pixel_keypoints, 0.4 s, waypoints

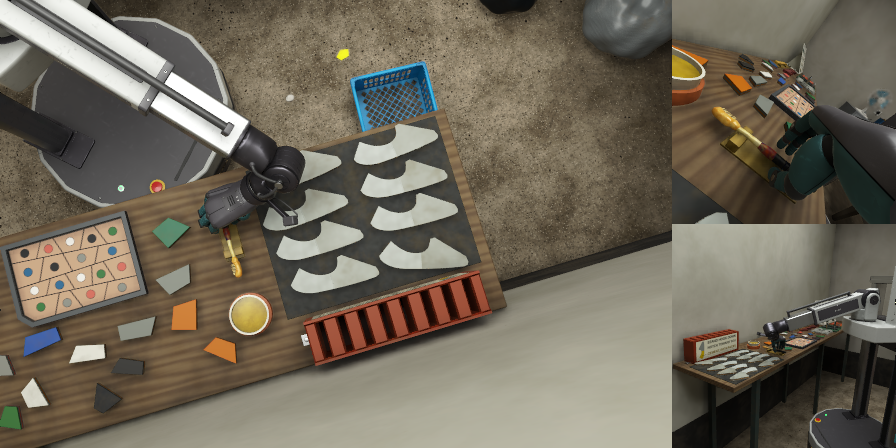R -234 0 1318, -23 25 94, -89 35 -31, 28, tips 15 26 122, 21 69 123, 4 69 122, -12 70 120, -28 72 108. Base. Camera 2144, 0 -9 -100

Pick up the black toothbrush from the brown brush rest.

R392476500397494499380503501t500505500i500497500m500496500r500493500l500499500
